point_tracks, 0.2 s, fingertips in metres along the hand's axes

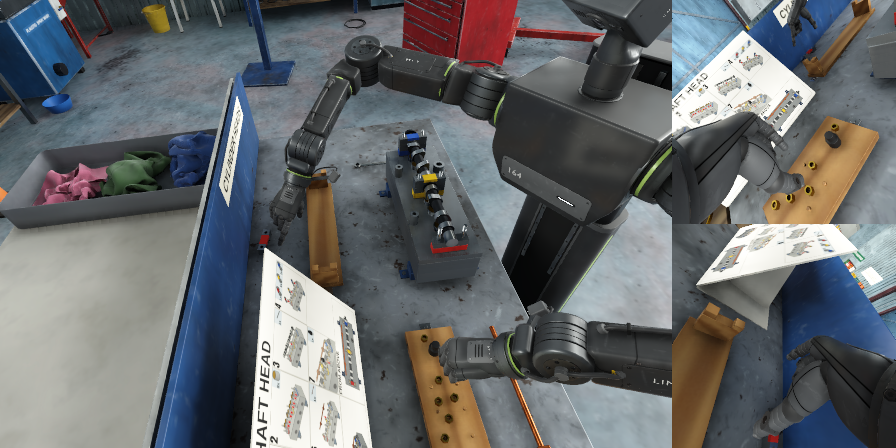R -112 10 900, -11 63 77, -40 68 -61, 60, tips 13 -10 103, 13 89 104, 5 37 62, -8 33 55, -18 32 50. L 212 246 644, 3 63 78, 97 18 -18, 23, tips 13 -13 105, 13 -60 106, 5 -36 62, -8 -34 56, -18 -33 50. Base. Camera 773, -9 -68 -73
0: (290.1, 193.2, 0.808)
1: (296.9, 216.2, 0.925)
2: (281.2, 238.8, 0.875)
3 thumb: (0.013, -0.010, 0.103)
4 index: (0.013, 0.089, 0.104)
5 middle: (0.005, 0.037, 0.062)
6 ring: (-0.008, 0.033, 0.055)
7 little: (-0.018, 0.032, 0.050)
10: (474.6, 336.8, 0.550)
11: (469.3, 366.8, 0.640)
12: (444.0, 360.6, 0.647)
13 thumb: (0.013, -0.013, 0.105)
14 index: (0.013, -0.060, 0.106)
15 middle: (0.005, -0.036, 0.062)
16 ring: (-0.008, -0.034, 0.056)
17 little: (-0.018, -0.033, 0.050)
base: (0.000, 0.000, 0.000)

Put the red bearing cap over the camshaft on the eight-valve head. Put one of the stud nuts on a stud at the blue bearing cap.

0: (271.5, 196.2, 0.866)
1: (272.6, 217.1, 0.982)
2: (262.9, 239.7, 0.929)
5 middle: (0.005, 0.037, 0.061)
7 little: (-0.017, 0.032, 0.050)
10: (453.5, 344.4, 0.597)
11: (449.9, 375.5, 0.681)
12: (430.7, 366.0, 0.694)
13 thumb: (0.013, -0.015, 0.104)
14 index: (0.013, -0.055, 0.105)
15 middle: (0.005, -0.037, 0.063)
16 ring: (-0.008, -0.034, 0.055)
17 little: (-0.018, -0.033, 0.049)
